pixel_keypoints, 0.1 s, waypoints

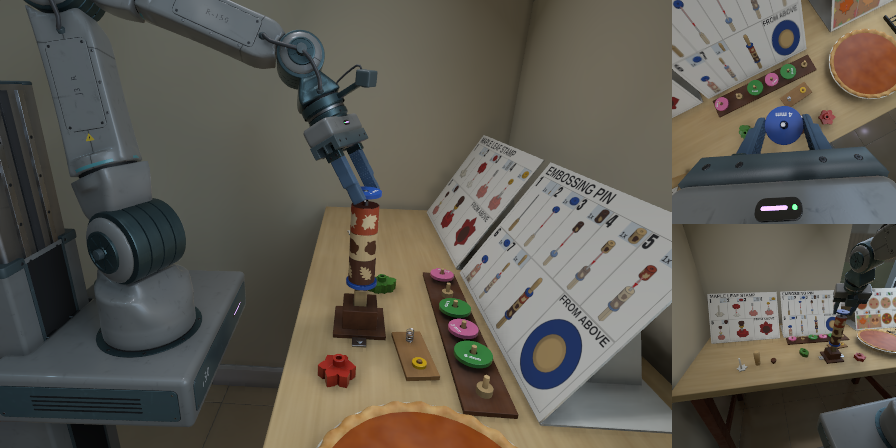R 45 -53 621, 45 89 8, -44 30 -85, 52. Camera 409, 3 -94 -34

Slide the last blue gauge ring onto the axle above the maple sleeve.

R493362510535457502519471517
